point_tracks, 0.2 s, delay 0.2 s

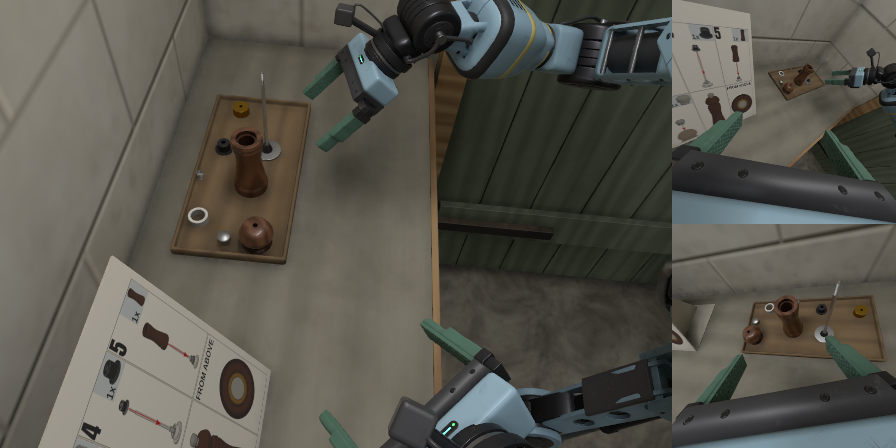R -25 -163 868, -71 54 44, -19 -76 62, 110. L 43 136 508, -43 -25 86, 75 -63 19, 110. Base. Camera 766, 5 -59 -80
0: (378.4, 61.3, 0.814)
1: (326.4, 143.9, 0.827)
2: (311.4, 87.8, 0.908)
10: (471.8, 461.1, 0.404)
11: (438.0, 328.6, 0.520)
12: (328.5, 429.3, 0.495)
base: (0.000, 0.000, 0.000)

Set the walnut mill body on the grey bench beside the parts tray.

0: (376.5, 63.9, 0.815)
1: (323.3, 145.4, 0.835)
2: (310.7, 86.0, 0.911)
10: (471.9, 460.9, 0.404)
11: (438.0, 328.3, 0.520)
12: (328.5, 429.1, 0.495)
